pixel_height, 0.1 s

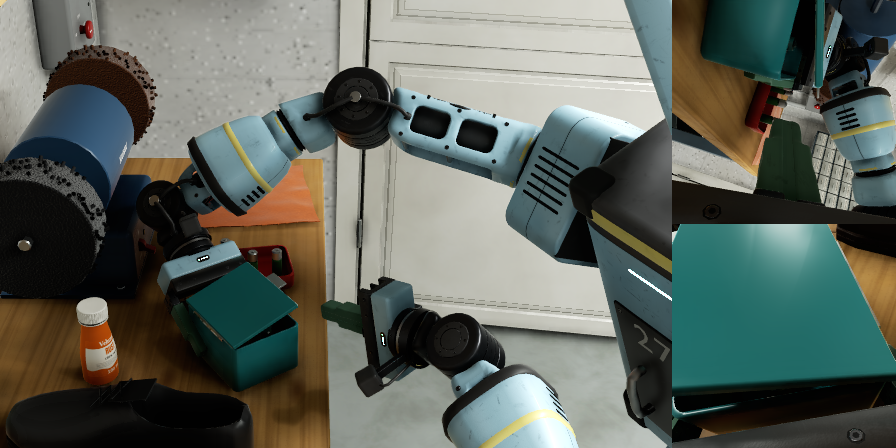R -122 731 982, 51 50 -70, -81 0 -59, 98. L 8 671 949, -71 21 67, -15 -98 15, 0. Camera 758, 1 50 87, 100 -2 0

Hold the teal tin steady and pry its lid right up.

R234331027500500500490 L332310087500500500501
